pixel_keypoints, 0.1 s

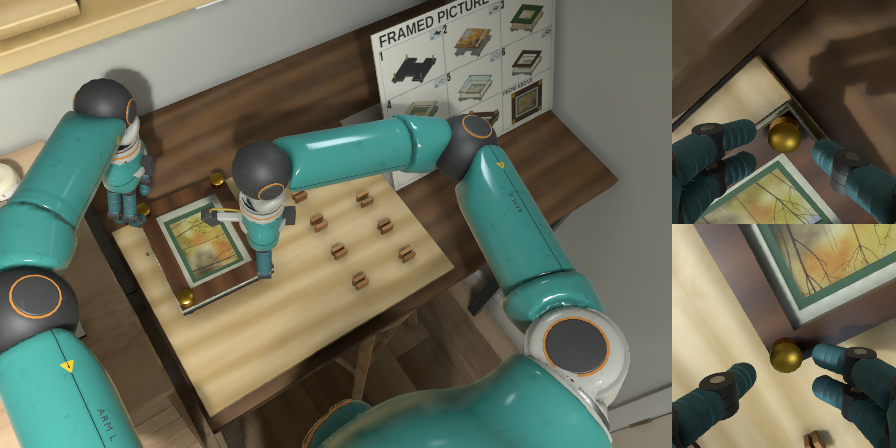R -115 45 917, -10 47 88, -10 -88 46, 35, tips 0 -26 146, 12 26 147, -12 26 147. L -319 -36 943, -11 48 87, 17 -85 49, 35, tips 0 27 145, 12 -25 146, -12 -25 146. Base. Camera 1728, 10 -48 -87

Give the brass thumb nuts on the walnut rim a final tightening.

R426488506428569504425518506t500500500i500500500m500500500 L288402500310443501297489499t500500500i500500500m500499500
